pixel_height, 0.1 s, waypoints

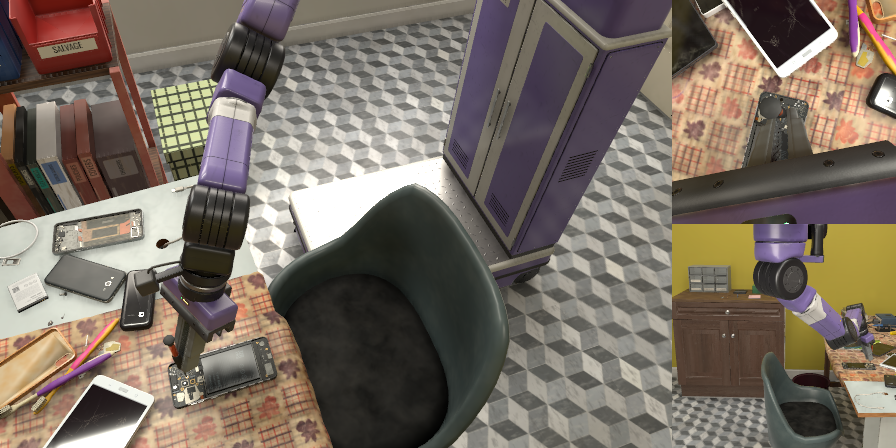R -215 768 363, -28 92 -29, -71 1 70, 10. Camera 826, 1 78 63, 100 -1 0

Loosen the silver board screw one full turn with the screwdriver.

R185356056500481500491
